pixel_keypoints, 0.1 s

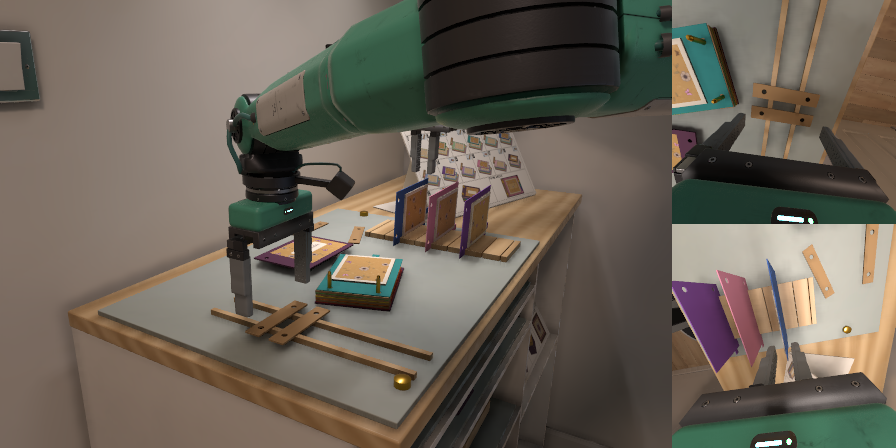R 173 -114 1047, -1 95 30, -85 -17 51, 22. L -78 83 678, 0 96 28, -52 24 -82, 110. Base. Camera 335, 0 -96 -29

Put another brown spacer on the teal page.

R590338507595431507575426506 L438479511407641511469587509 B500500500
